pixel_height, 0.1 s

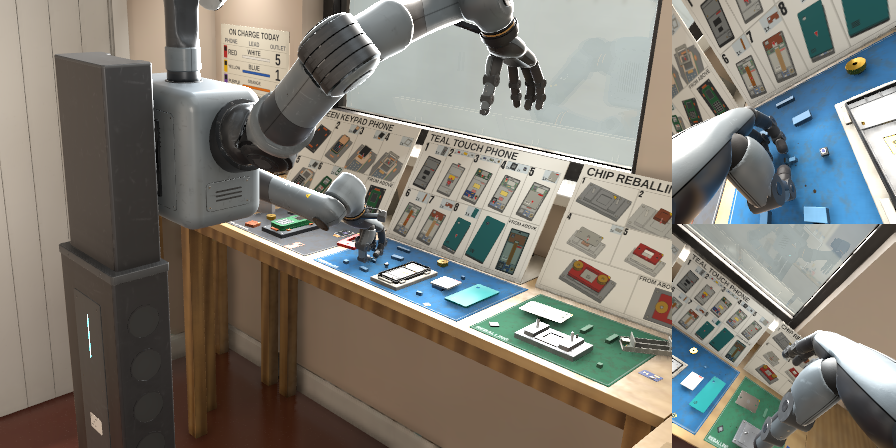R 316 230 1397, 0 100 1, 73 -1 68, 96, tips 17 -13 122, 29 106 123, 6 107 125, -18 107 121. L 101 664 1713, 1 100 1, -46 1 -89, 6, tips 17 -31 107, 25 -62 109, 6 -44 75, -13 -41 67. Base. Camera 667, 1 32 95, 100 -3 0

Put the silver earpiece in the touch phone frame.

R504104437 L369259002500500500499t500500500i500501500m500500500r500500500
